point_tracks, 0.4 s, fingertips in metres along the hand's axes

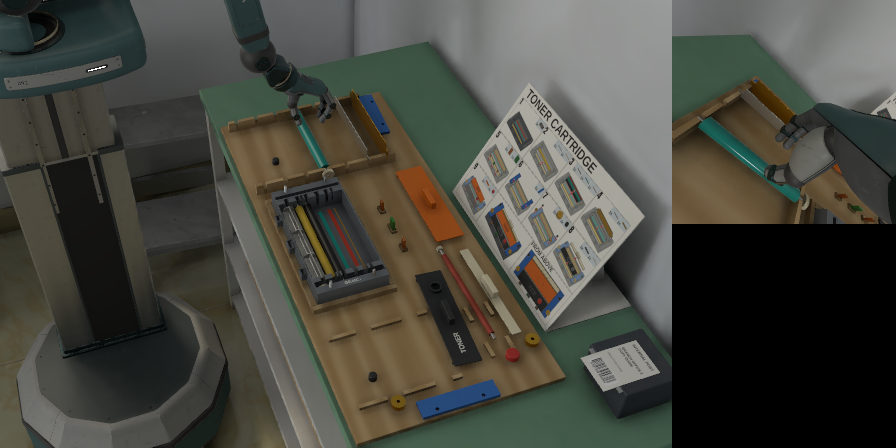R -59 -241 2058, 0 71 71, 94 -25 24, 37, tips 15 21 124, 24 73 126, 6 73 126. Base. Camera 1386, 0 -71 -71
0: (307.6, 72.9, 1.973)
1: (296.9, 119.4, 2.051)
2: (320.7, 113.9, 2.064)
3 thumb: (0.015, 0.021, 0.124)
4 index: (0.024, 0.073, 0.126)
5 middle: (0.006, 0.073, 0.126)
base: (0.000, 0.000, 0.000)

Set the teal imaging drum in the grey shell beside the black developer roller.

0: (308.7, 89.7, 2.008)
1: (298.2, 134.7, 2.086)
2: (321.5, 129.3, 2.099)
5 middle: (0.006, 0.072, 0.126)
